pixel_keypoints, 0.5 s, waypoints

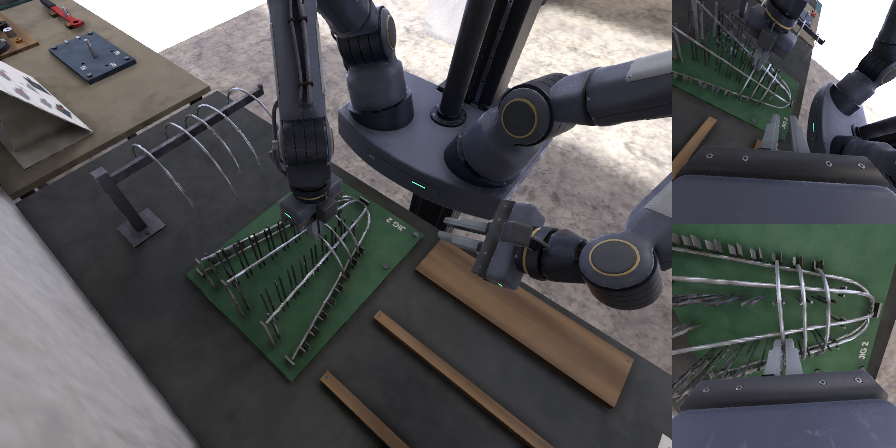R -40 15 711, 2 60 80, 67 -61 44, 4. L 181 10 575, -59 -19 79, 42 -90 9, 13. Base. Camera 684, -1 -59 -81

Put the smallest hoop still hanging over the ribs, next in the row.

R474448501473519497485502504 L688535500 B500500500
